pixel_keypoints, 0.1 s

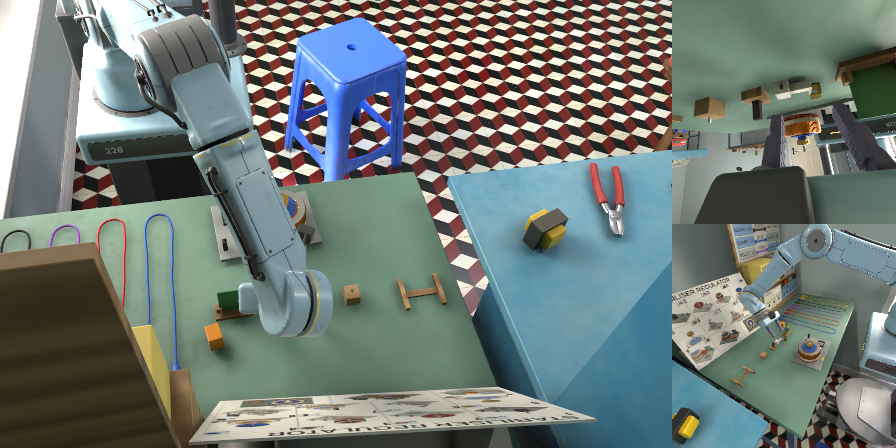R -70 110 963, -9 5 99, -99 3 -9, 49. Base. Camera 875, 5 -63 -78

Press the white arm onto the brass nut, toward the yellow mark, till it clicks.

R458609503478600503435603503 B500500500
